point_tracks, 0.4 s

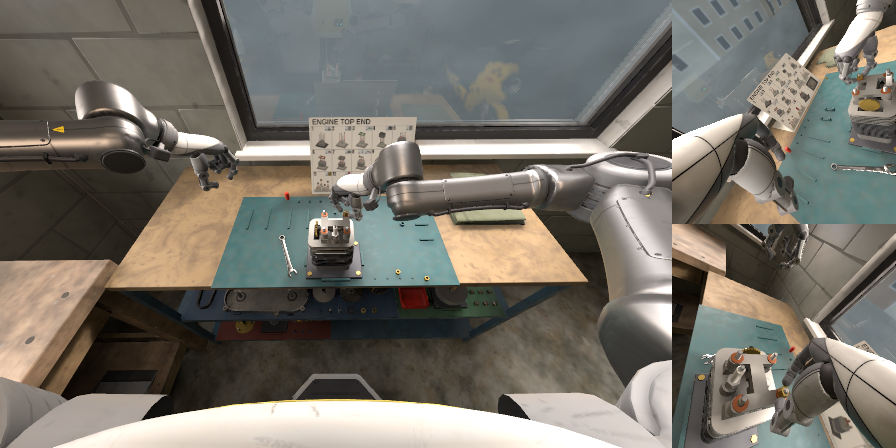R 28 -29 626, -1 62 78, -78 -50 39, 10, tips 17 32 122, 18 69 124, 7 47 80, -11 43 71. L -287 -107 571, 0 64 77, -58 62 -52, 13, tips 16 -30 123, 18 -72 124, 7 -47 80, -11 -44 71. Base. Head 0 50. Camera 668, 0 -64 -77
0: (347.2, 179.3, 0.532)
1: (349.1, 215.2, 0.620)
2: (340.7, 210.1, 0.632)
3: (0.017, 0.032, 0.122)
4: (0.018, 0.069, 0.124)
5: (0.007, 0.047, 0.080)
6: (-0.011, 0.043, 0.071)
10: (200.9, 137.1, 0.479)
11: (216.9, 184.6, 0.563)
12: (227.9, 177.7, 0.580)
13: (0.016, -0.030, 0.123)
14: (0.018, -0.072, 0.124)
15: (0.007, -0.047, 0.080)
16: (-0.011, -0.044, 0.071)
base: (0.000, 0.000, 0.000)
head: (-0.002, 0.873)

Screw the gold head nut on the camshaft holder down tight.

0: (347.8, 178.3, 0.533)
1: (348.5, 213.1, 0.624)
2: (340.8, 210.9, 0.628)
3: (0.018, 0.036, 0.123)
4: (0.019, 0.063, 0.124)
10: (200.8, 137.1, 0.480)
11: (216.9, 184.5, 0.563)
12: (227.8, 177.8, 0.580)
